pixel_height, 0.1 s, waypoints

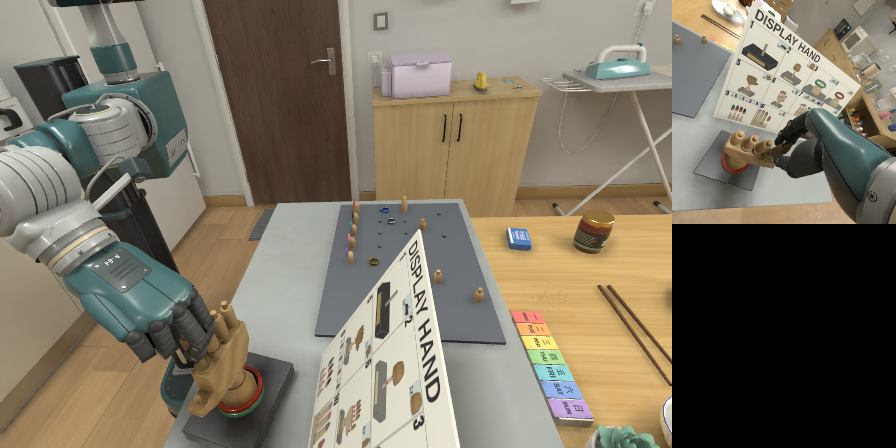R -200 316 251, 2 100 1, 91 -1 -42, 9, tips 15 35 124, 24 59 125, 6 58 125, -10 42 56, -22 41 51. Base. Camera 513, -5 55 83, 100 9 0

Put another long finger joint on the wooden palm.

R187343193500500500491t501508497i499494498m500496498r500500500l500500500 B500499500
